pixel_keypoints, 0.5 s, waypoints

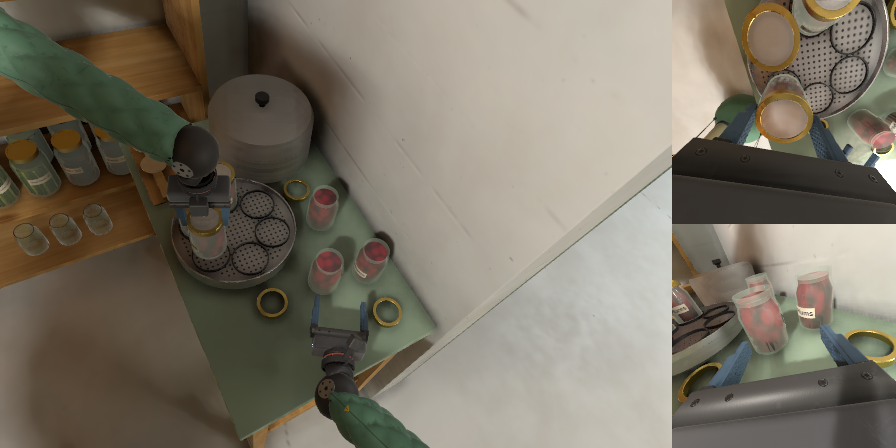R 10 188 996, 4 -73 68, 99 14 10, 96. L -272 -10 900, -16 53 84, 98 -1 19, 72. Base. Camera 1811, 16 -53 -83

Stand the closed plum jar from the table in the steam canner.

R501693501478616500528625501 L363444509390495507349495509 B500500500
